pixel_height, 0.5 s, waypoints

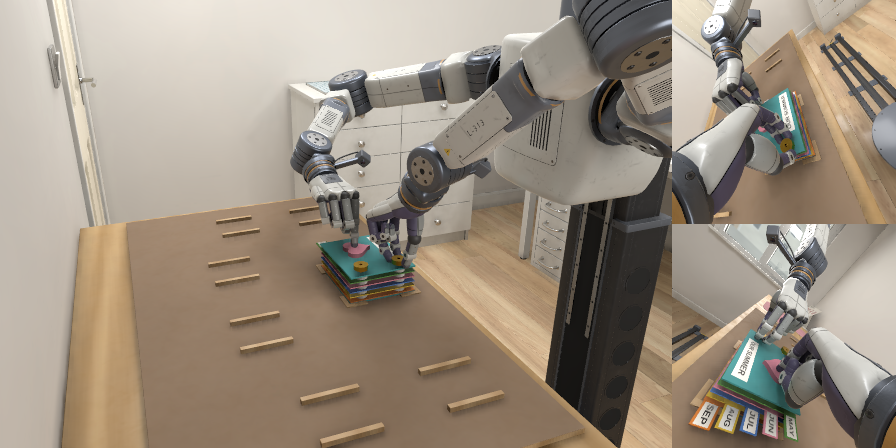R 23 442 977, 17 86 -48, 29 -51 -81, 0, tips 21 44 81, 17 50 125, 6 43 75, -10 40 66, -22 39 60. L 101 444 913, -1 100 0, 51 1 -86, 17, tips 17 -32 124, 24 -63 125, 5 -63 124, -10 -43 56, -22 -42 51. Base. Camera 518, -1 39 92, 100 2 0

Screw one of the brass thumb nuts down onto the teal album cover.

R351242073500500500500t501500500i499504500m500500500r500500500l500500500 L398256074499579499485t498488496i499503498m501502499r500501501l501501501 B500501500
